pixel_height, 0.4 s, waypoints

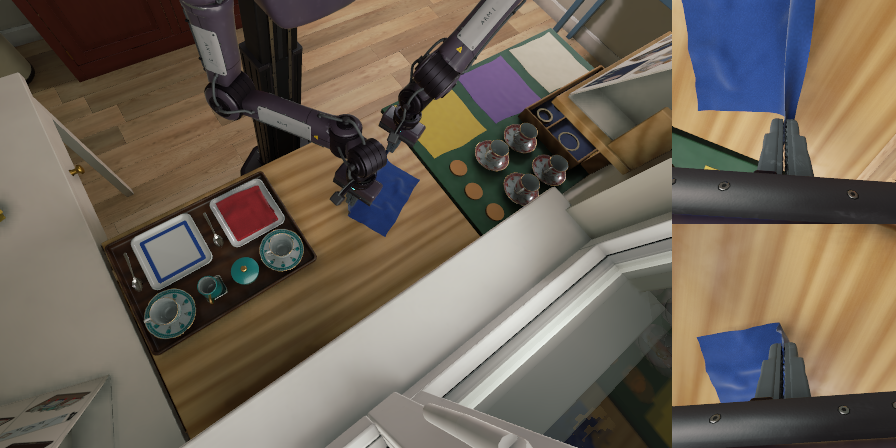R 132 777 364, 0 100 0, -82 0 57, 2. L 255 778 542, 0 100 0, -82 0 57, 2. Base. Camera 886, 11 93 35, 99 -12 0

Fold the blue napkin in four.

R341198082500500500498 L382146082500500500498 B500500500
